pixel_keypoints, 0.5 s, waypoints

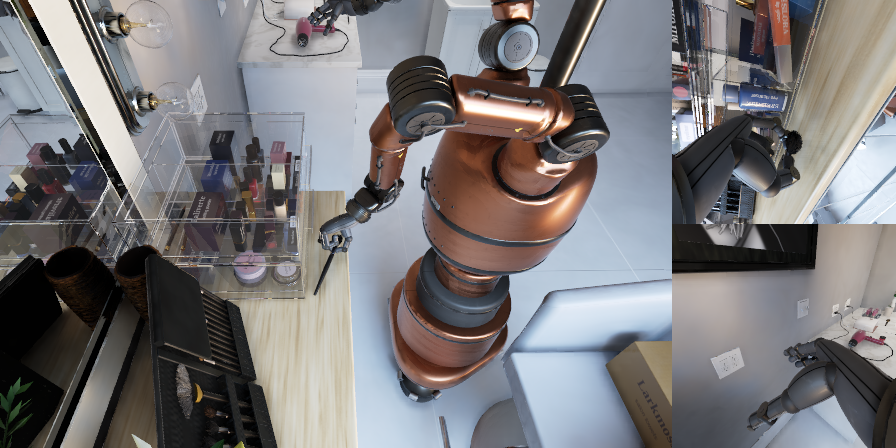R -49 -557 1092, -72 66 23, -44 -69 58, 81, tips 13 -10 103, 18 89 104, 3 90 105, -11 90 102. L -9 73 958, -6 93 35, 100 5 5, 1, tips 13 -27 90, 21 -43 91, 5 -38 53, -9 -36 47. Camera 779, 1 -68 -74

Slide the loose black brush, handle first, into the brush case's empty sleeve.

R513153500 L513475424509543446503544441t503493497i496506495m500500500r500500500
